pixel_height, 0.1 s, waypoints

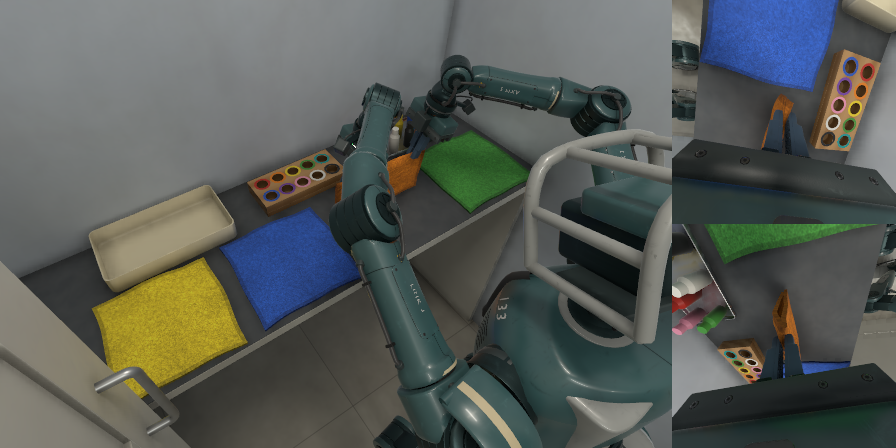R 178 640 802, -30 95 -1, 53 16 -83, 4. L 16 639 699, -31 95 -1, -54 -17 82, 6. Base. Camera 781, -1 75 67, 100 2 0

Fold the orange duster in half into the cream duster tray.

R410146153504500503496 L342175155503500503501 B500500500
